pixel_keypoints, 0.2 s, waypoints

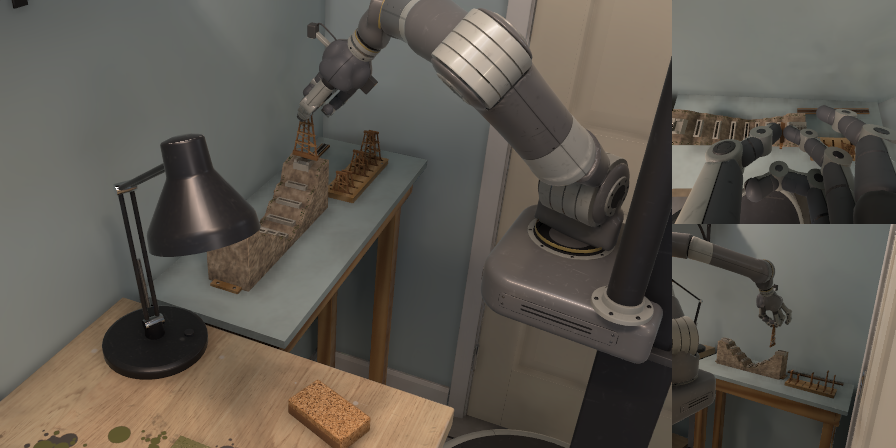R -53 -231 1454, -55 52 65, 44 -49 75, 1, tips 0 -15 176, 30 51 178, 0 9 176, -30 -25 119. Base. Camera 1686, 3 -85 -52

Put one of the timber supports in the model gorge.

R491282473456342476459338473t500508497i500501500m500487494r500500500 B500500500
